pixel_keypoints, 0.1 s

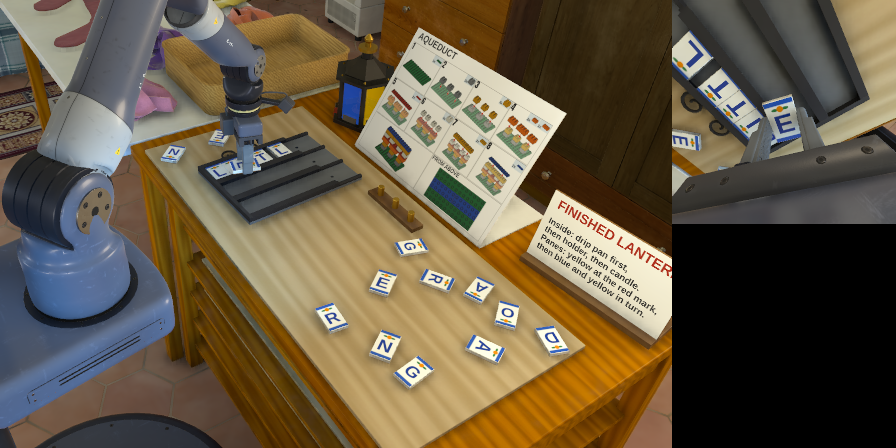R -187 -127 1398, -6 78 63, 34 61 -72, 34. Base. Camera 878, 6 -77 -64

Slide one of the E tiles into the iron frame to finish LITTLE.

R423317522421389511426395531
